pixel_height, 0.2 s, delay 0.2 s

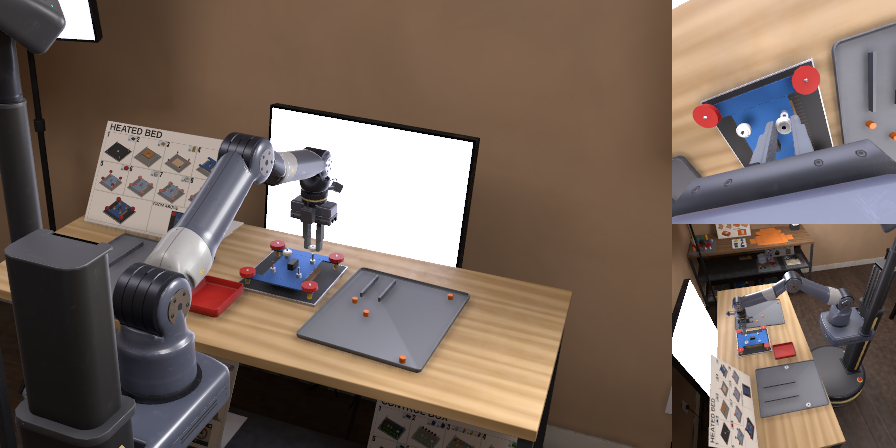R -28 891 1813, 0 100 0, 90 0 -43, 22. Base. Camera 976, 1 42 91, 100 -3 0

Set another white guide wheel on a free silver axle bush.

R312244084500501500478 B500500500
